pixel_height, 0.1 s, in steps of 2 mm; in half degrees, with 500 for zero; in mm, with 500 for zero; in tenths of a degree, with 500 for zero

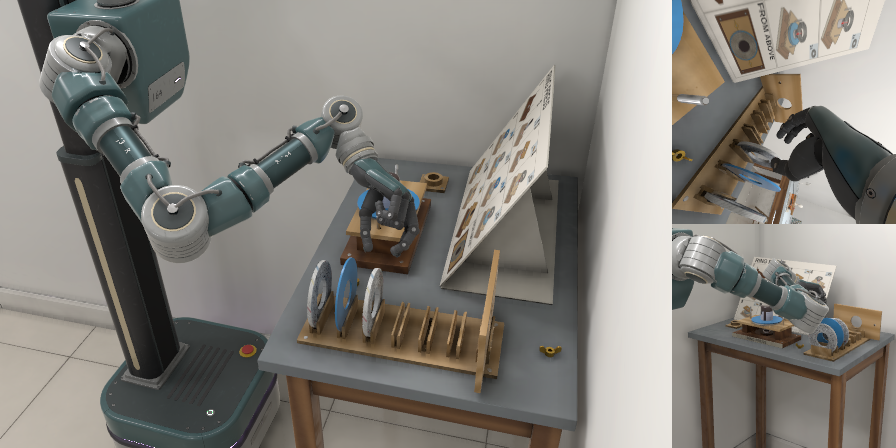R 43 631 861, -21 71 -67, 96 1 -29, 31, tips 15 24 125, 24 70 126, 6 70 125, -10 41 66, -22 39 60. Base. Camera 1540, -3 56 83, 100 5 0

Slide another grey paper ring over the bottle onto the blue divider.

R382246453500500500498t500503500i500496500m500498500r500500500l500500500 B500500500
